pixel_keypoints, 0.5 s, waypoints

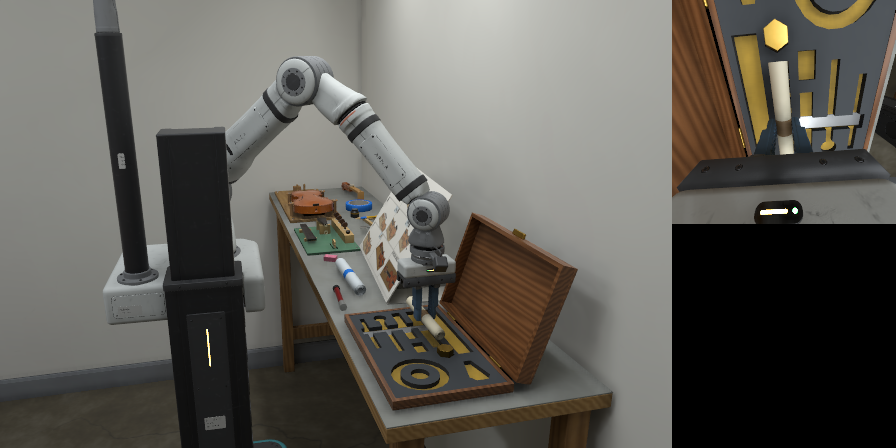R 187 188 1199, 1 96 30, -97 8 -21, 21. Base. Camera 582, -1 -96 -29

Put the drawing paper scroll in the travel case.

R589564505594642503579644504 B500500500
